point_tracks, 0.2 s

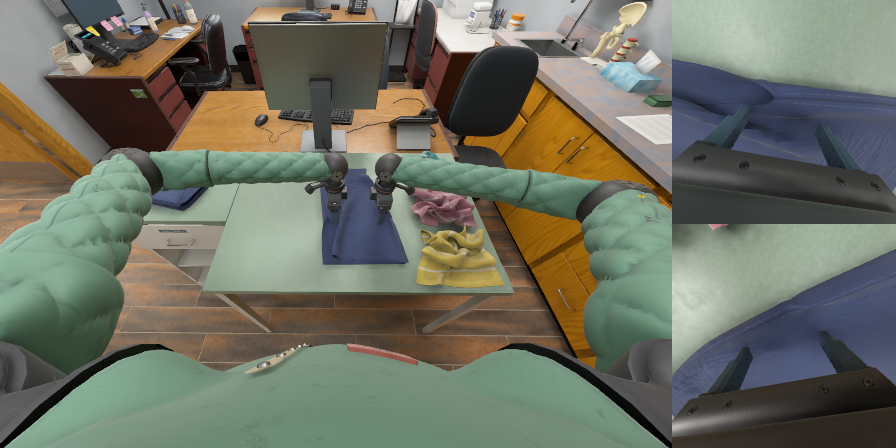R 164 -51 857, 0 58 82, 0 82 -58, 94. L -6 -54 857, 0 58 82, 0 -82 58, 93. Base. Head 0 54. Camera 1509, 0 -57 -82
0: (383.4, 187.5, 0.759)
1: (376.3, 198.5, 0.890)
2: (379.5, 221.7, 0.824)
10: (333.2, 186.7, 0.759)
11: (333.6, 197.8, 0.890)
12: (333.3, 221.0, 0.825)
base: (0.000, 0.000, 0.000)
head: (-0.002, 0.949)

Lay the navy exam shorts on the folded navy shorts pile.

0: (383.3, 188.8, 0.765)
1: (376.3, 199.5, 0.895)
2: (379.4, 222.7, 0.830)
10: (333.2, 188.3, 0.765)
11: (333.5, 199.1, 0.896)
12: (333.3, 222.1, 0.831)
